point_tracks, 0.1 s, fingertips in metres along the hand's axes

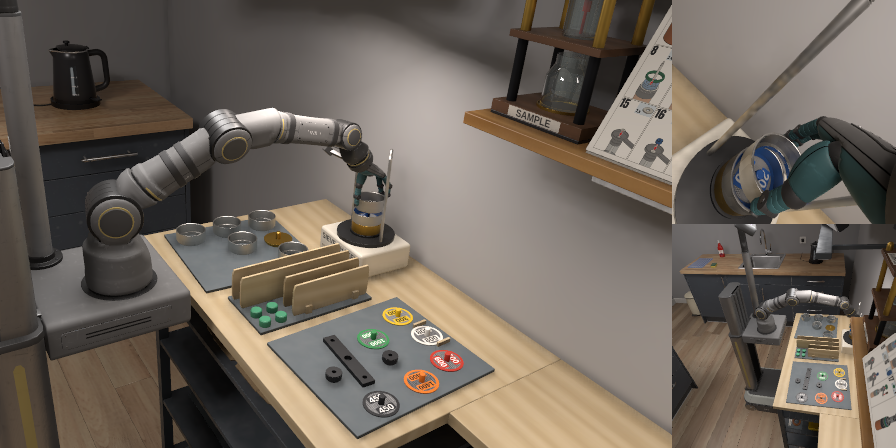R 86 -64 1620, -8 89 44, 83 -18 53, 72, tips 12 0 105, 20 85 106, 5 83 105. Base. Camera 1663, 8 -89 -44
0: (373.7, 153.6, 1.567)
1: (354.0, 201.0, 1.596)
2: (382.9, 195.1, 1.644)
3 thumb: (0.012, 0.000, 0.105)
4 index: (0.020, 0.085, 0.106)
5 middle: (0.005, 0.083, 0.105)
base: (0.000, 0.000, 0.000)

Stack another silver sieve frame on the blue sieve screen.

0: (372.0, 156.3, 1.565)
1: (354.8, 202.9, 1.601)
2: (379.1, 197.4, 1.641)
3 thumb: (0.013, 0.021, 0.105)
4 index: (0.019, 0.077, 0.107)
5 middle: (0.006, 0.071, 0.105)
